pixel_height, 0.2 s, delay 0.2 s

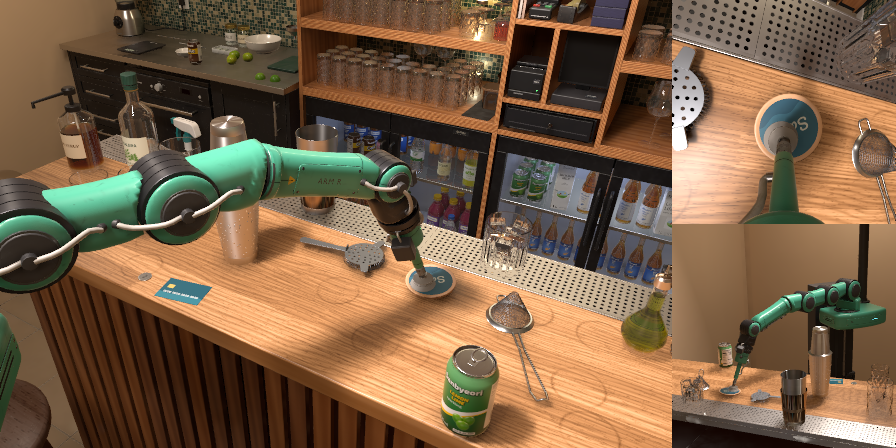R 165 629 813, 34 91 22, 93 -29 -25, 0. Camera 631, 0 52 85, 100 0 0

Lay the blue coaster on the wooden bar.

R428270049497502505500
